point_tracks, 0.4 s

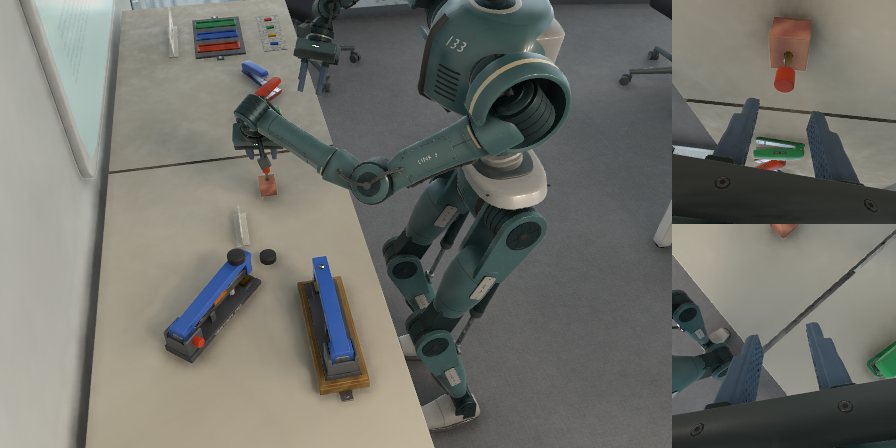R -68 -354 1684, -21 97 12, -95 -23 23, 39. L -176 -169 1549, 0 31 95, -100 1 -1, 43. Base. Camera 1860, 0 -73 -69
0: (318.3, 41.6, 1.669)
1: (319.6, 89.8, 1.677)
2: (298.4, 85.7, 1.691)
10: (256.1, 130.5, 1.435)
11: (248.6, 153.0, 1.549)
12: (275.0, 152.7, 1.550)
base: (0.000, 0.000, 0.000)

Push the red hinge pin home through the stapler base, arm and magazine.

10: (259.2, 141.7, 1.459)
11: (251.6, 163.1, 1.573)
12: (277.5, 162.8, 1.573)
